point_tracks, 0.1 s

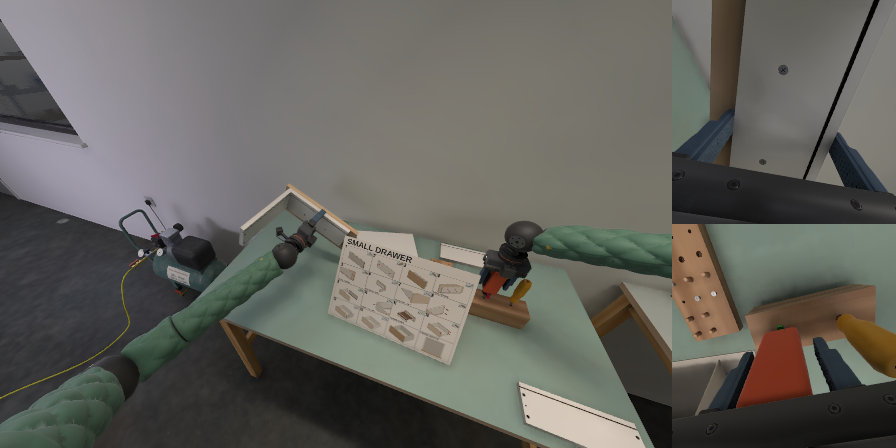R 525 197 790, 0 78 63, 94 22 -28, 64. L -70 -11 927, 50 -57 66, 34 -57 -75, 100. Base. Camera 802, 0 -78 -62
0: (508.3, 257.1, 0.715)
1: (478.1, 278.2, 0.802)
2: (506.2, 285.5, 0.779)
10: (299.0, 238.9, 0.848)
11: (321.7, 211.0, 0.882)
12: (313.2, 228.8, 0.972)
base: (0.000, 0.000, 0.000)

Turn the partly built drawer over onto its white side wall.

0: (508.3, 257.1, 0.715)
1: (478.1, 278.2, 0.802)
2: (506.2, 285.5, 0.778)
10: (298.1, 238.4, 0.843)
11: (318.5, 209.6, 0.881)
12: (314.0, 228.2, 0.961)
